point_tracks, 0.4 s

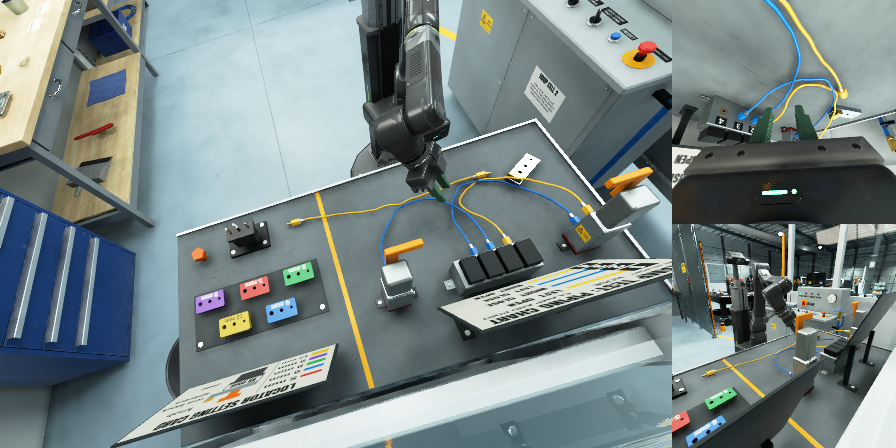R 265 -82 768, 64 51 58, 35 -86 37, 31. Base. Camera 789, -17 -44 -88
0: (418.5, 159.5, 0.699)
1: (439.5, 198.3, 0.759)
2: (444.1, 181.5, 0.777)
base: (0.000, 0.000, 0.000)

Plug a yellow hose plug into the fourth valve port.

0: (445.8, 148.8, 0.723)
1: (468.5, 177.9, 0.792)
2: (463.5, 162.0, 0.815)
